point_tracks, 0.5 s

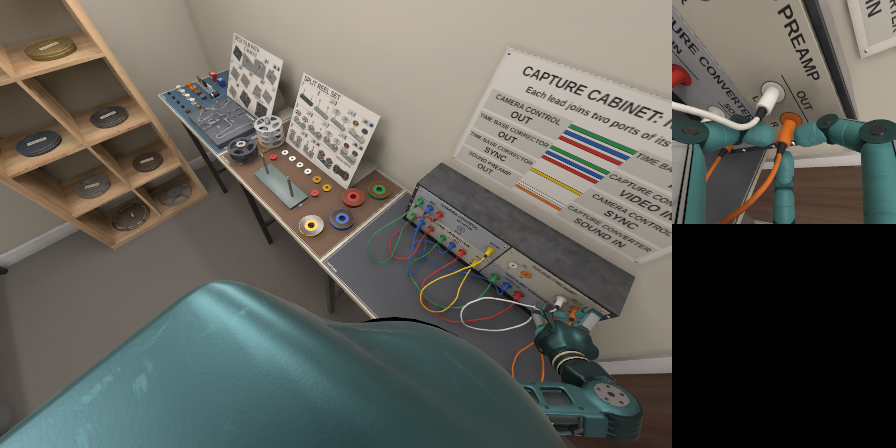R 578 226 586, 75 -29 59, 65 18 -74, 21, tips 0 -19 137, 16 9 136, -16 9 137. Base. Camera 1614, 0 -55 -84
0: (563.0, 344.9, 0.514)
1: (560.9, 312.0, 0.601)
2: (584.0, 319.8, 0.571)
3: (0.000, -0.019, 0.137)
4: (0.016, 0.009, 0.136)
5: (-0.016, 0.009, 0.137)
base: (0.000, 0.000, 0.000)

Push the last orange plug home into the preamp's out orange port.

0: (560.9, 349.4, 0.527)
1: (564.9, 310.7, 0.599)
2: (580.6, 316.2, 0.578)
3: (0.000, -0.011, 0.137)
4: (0.011, 0.007, 0.137)
5: (-0.010, 0.005, 0.137)
